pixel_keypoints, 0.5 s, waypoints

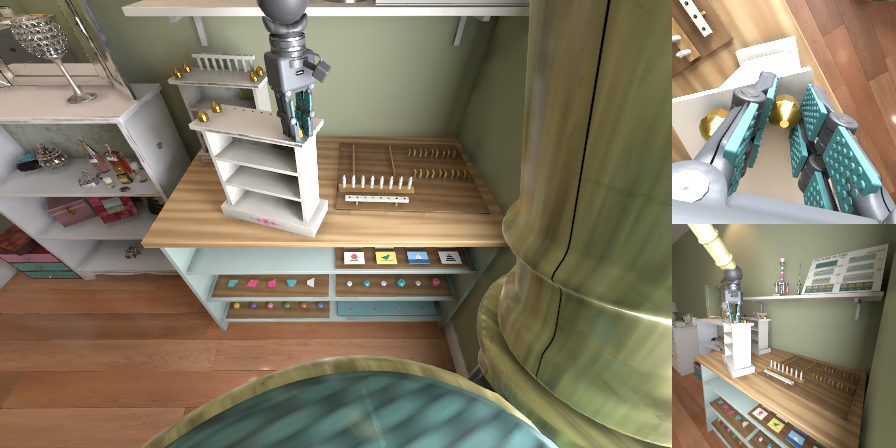R -85 -212 596, 1 69 72, -74 49 -46, 23. Base. Camera 614, 0 -69 -73

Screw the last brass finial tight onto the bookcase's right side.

R454266500465348514458364487 B500500501
